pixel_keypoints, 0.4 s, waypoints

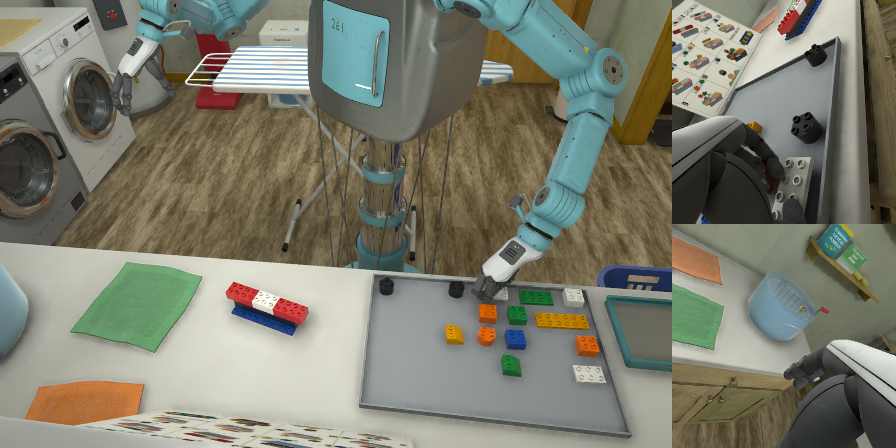R -434 -285 1090, 4 73 68, -73 49 -48, 96, tips 15 -12 123, 21 106 124, 4 106 125. L 321 142 967, 5 73 68, 83 -40 38, 15, tips 18 -25 107, 18 -67 108, 7 -44 68. Base. Camera 794, -5 -73 -68

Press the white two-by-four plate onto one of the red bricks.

R296240500 L628525479624584478616591484t500496498i501507498m500500496 B500500500
